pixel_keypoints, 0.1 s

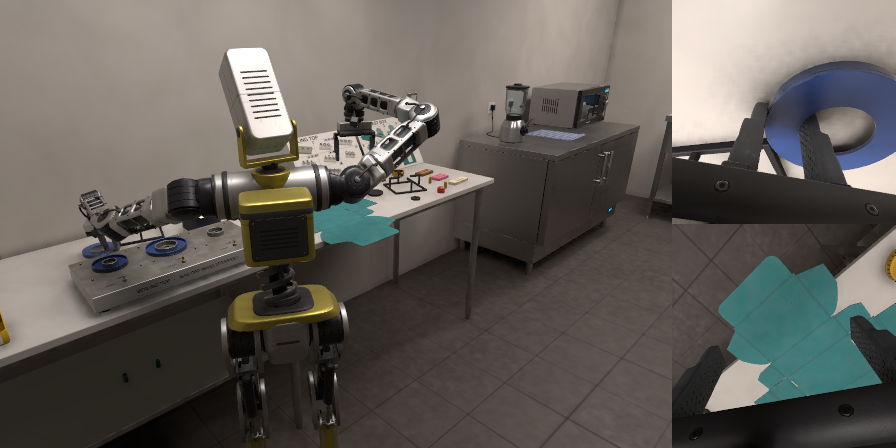R 64 -234 1596, 3 93 37, -98 10 -17, 110. L -815 85 1680, 2 79 62, -100 3 0, 29. Base. Camera 702, -3 -93 -37

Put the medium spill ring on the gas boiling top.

R517345500 L266495500274534500280533500 B500500500
